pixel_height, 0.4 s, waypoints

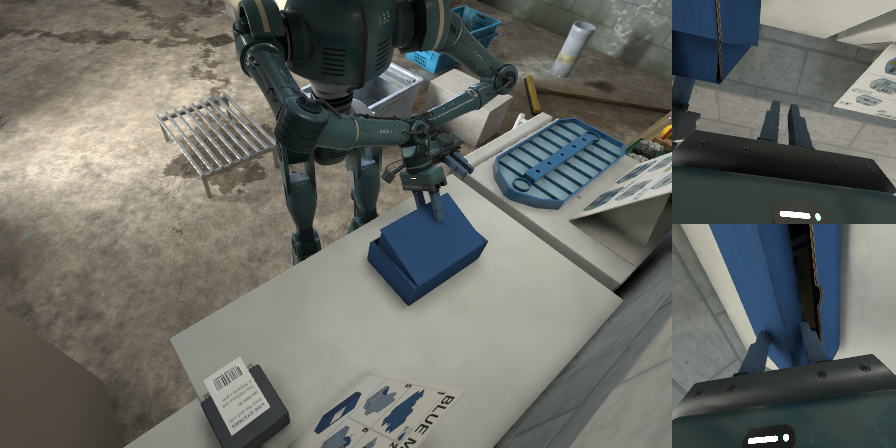R 269 691 616, 34 78 -52, -45 62 64, 43. L 377 659 751, 54 3 -84, 84 -3 54, 13. Base. Camera 802, 3 77 64, 100 -4 0

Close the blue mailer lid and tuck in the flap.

R430214111507500505535 L465170144500500500500 B500500500
